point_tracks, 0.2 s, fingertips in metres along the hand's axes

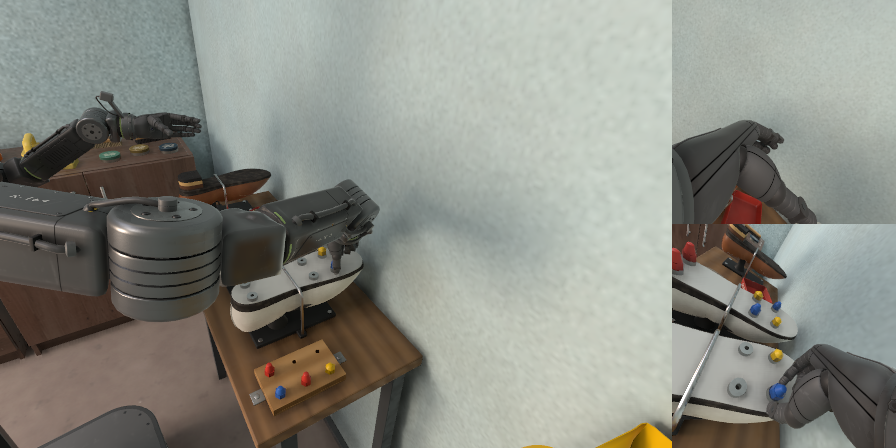R 0 79 738, -3 86 51, -4 -51 86, 13, tips 13 21 104, 13 57 105, 5 36 62, -8 34 56, -18 32 50. L -377 -239 911, 92 29 -24, -36 46 -81, 81, tips 13 10 103, 18 -89 104, 3 -89 105, -11 -90 102, -24 -88 86. Base. Camera 592, 3 -85 -53
0: (336.9, 209.5, 0.677)
1: (335.3, 267.3, 0.724)
2: (334.6, 257.4, 0.752)
3 thumb: (0.013, 0.021, 0.104)
4 index: (0.013, 0.057, 0.105)
5 middle: (0.005, 0.036, 0.062)
6 ring: (-0.008, 0.034, 0.056)
7 little: (-0.018, 0.032, 0.050)
10: (143.8, 115.4, 0.940)
11: (167.7, 131.6, 0.870)
12: (196.0, 121.3, 0.952)
13 thumb: (0.013, 0.010, 0.103)
14 index: (0.018, -0.089, 0.104)
15 middle: (0.003, -0.089, 0.105)
16 ring: (-0.011, -0.090, 0.102)
17 little: (-0.024, -0.088, 0.086)
base: (0.000, 0.000, 0.000)

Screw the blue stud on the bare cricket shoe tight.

0: (336.1, 209.4, 0.676)
1: (336.2, 265.3, 0.729)
2: (331.9, 257.5, 0.750)
3 thumb: (0.013, 0.025, 0.104)
4 index: (0.013, 0.053, 0.105)
10: (144.0, 115.6, 0.941)
11: (167.9, 131.7, 0.871)
12: (196.2, 121.4, 0.953)
